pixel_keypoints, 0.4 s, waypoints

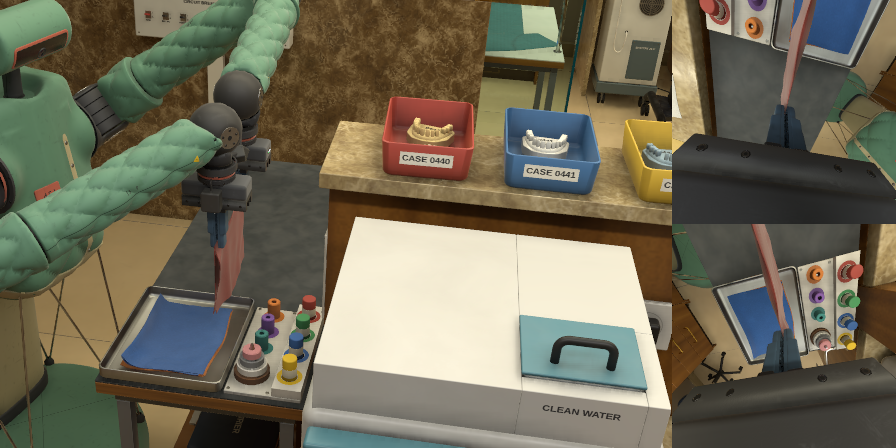R -205 27 1574, -4 87 50, 99 11 -11, 2. L -182 -47 1706, -4 87 49, -99 -11 12, 2. Base. Camera 998, 4 -87 -49

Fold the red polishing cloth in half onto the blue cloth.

R369460457365553458376556459 L393400461388488462398490462 B500500500
